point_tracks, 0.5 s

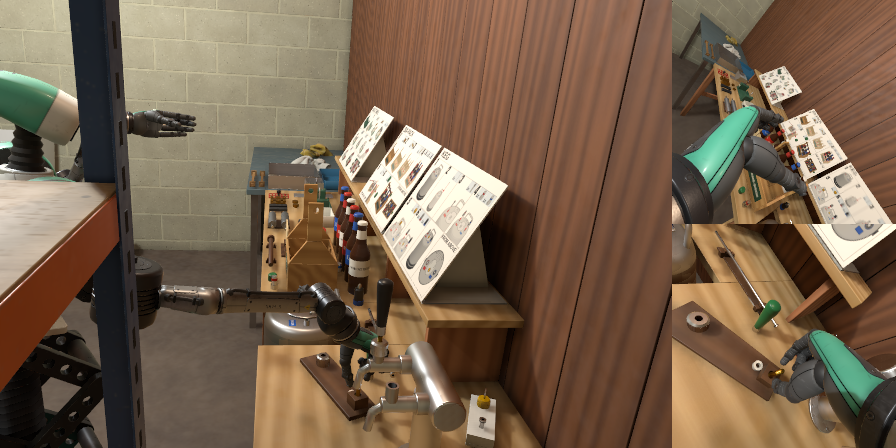R 46 308 1067, -7 95 30, 82 -12 56, 13, tips 15 27 124, 15 67 125, 6 43 74, -10 40 66, -22 39 60. L -418 -280 1468, 99 16 -3, -7 29 -96, 96, tips 15 12 123, 21 -106 124, 4 -106 125, -13 -107 122, -28 -104 102. Base. Camera 1494, 6 -95 -31
0: (362.9, 323.1, 1.031)
1: (351.2, 379.2, 1.058)
2: (364.6, 374.5, 1.076)
3: (0.015, 0.027, 0.124)
4: (0.015, 0.067, 0.125)
5: (0.006, 0.043, 0.074)
6: (-0.010, 0.040, 0.066)
7: (-0.022, 0.039, 0.060)
10: (140.8, 114.9, 1.472)
11: (175.8, 123.7, 1.413)
12: (190.3, 119.3, 1.524)
13: (0.015, 0.012, 0.123)
14: (0.021, -0.106, 0.124)
15: (0.004, -0.106, 0.125)
16: (-0.013, -0.107, 0.122)
17: (-0.028, -0.104, 0.102)
base: (0.000, 0.000, 0.000)

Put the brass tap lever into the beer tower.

0: (362.5, 324.3, 1.031)
1: (352.4, 379.8, 1.060)
2: (362.8, 376.1, 1.075)
3: (0.015, 0.032, 0.124)
4: (0.015, 0.063, 0.125)
5: (0.007, 0.043, 0.075)
6: (-0.010, 0.040, 0.067)
7: (-0.021, 0.040, 0.060)
10: (140.7, 114.9, 1.472)
11: (175.7, 123.7, 1.413)
12: (190.3, 119.3, 1.524)
